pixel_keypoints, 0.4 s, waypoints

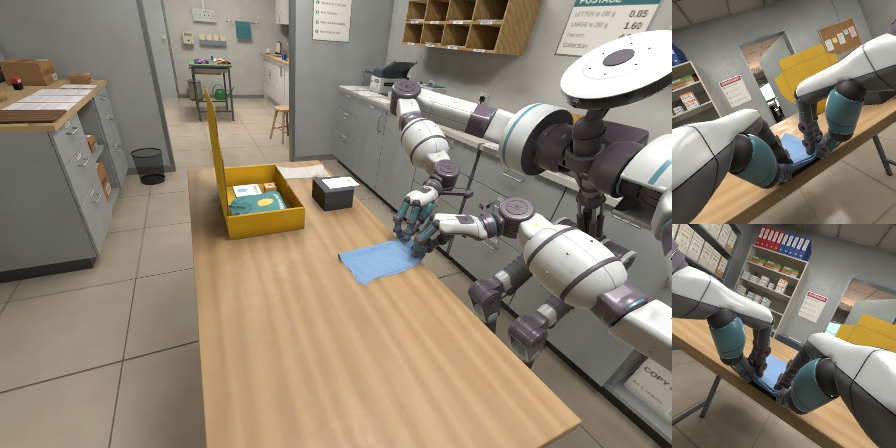R 210 32 939, -37 93 6, -66 -22 -71, 0, tips 19 50 153, 31 64 155, 4 63 154. L 235 70 882, -58 66 48, 81 40 44, 0, tips 19 -50 154, 30 -65 156, 5 -65 154. Base. Camera 525, 7 -85 -52

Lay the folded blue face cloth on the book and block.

R571389370562456396558456396t507540481i497472487m503487493 L602415362580476388571473386t507459480i498529486m502512494 B500500500
